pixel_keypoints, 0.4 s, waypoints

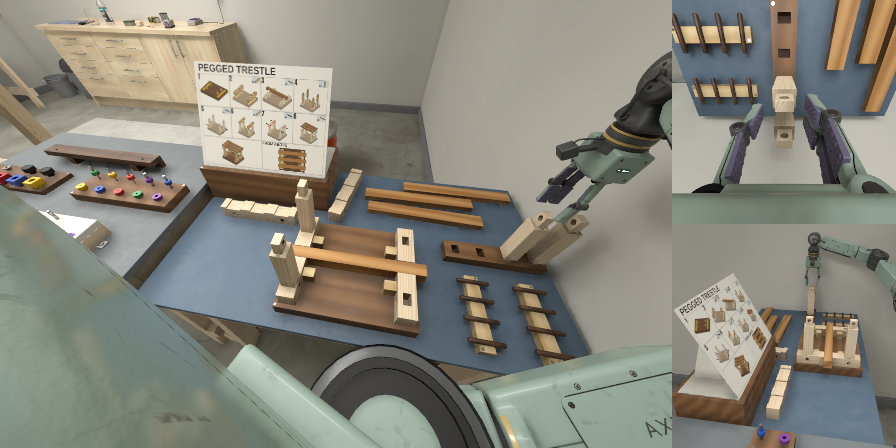R 491 -41 494, 0 66 75, 19 -74 65, 51. Base. Head 31 49. Camera 575, 0 -66 -75

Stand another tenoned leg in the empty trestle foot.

R728458663696526645687497626 B500500500
